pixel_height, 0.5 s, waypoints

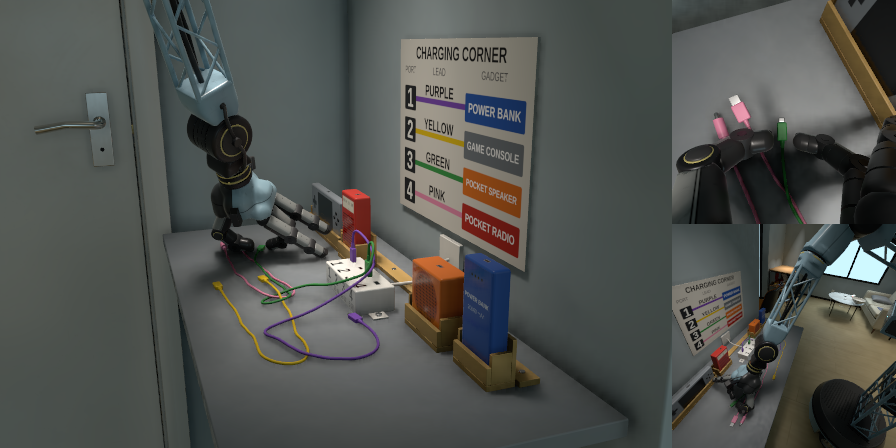R -153 384 1240, 15 87 47, 98 -8 -18, 22, tips 0 -24 158, 30 125 157, 0 21 160, -30 125 157. Camera 393, -1 27 96, 100 2 0

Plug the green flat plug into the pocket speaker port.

R261247007501501500490t500505500i500500500m500495500r500499500
